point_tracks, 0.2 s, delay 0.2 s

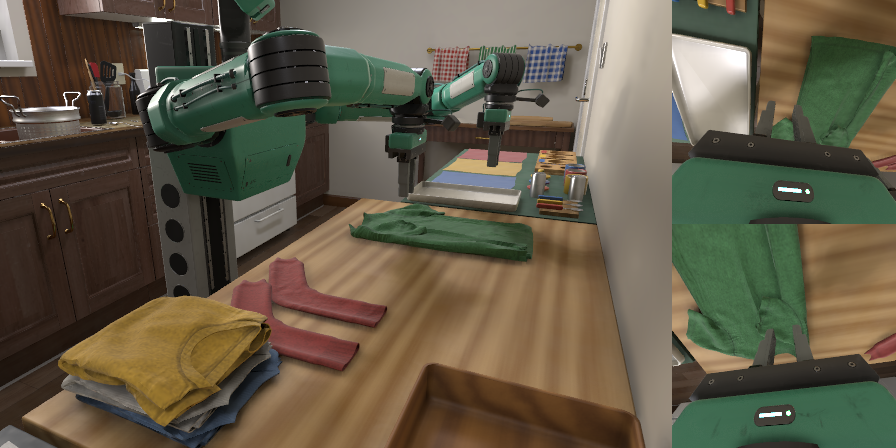R 149 -73 979, 1 95 31, -44 28 -85, 26. L 375 -150 1108, -3 97 26, -43 22 -88, 26. Base. Camera 352, -1 -95 -32
0: (407.7, 130.8, 0.942)
1: (408.5, 186.0, 0.998)
2: (401.8, 190.7, 0.959)
10: (497.9, 108.5, 1.076)
11: (490.6, 161.2, 1.087)
12: (493.1, 159.1, 1.128)
base: (0.000, 0.000, 0.000)

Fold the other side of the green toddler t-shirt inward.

0: (407.6, 130.5, 1.000)
1: (408.2, 182.6, 1.057)
2: (401.9, 187.0, 1.018)
10: (516.6, 105.4, 1.055)
11: (509.4, 159.4, 1.072)
12: (511.2, 156.2, 1.112)
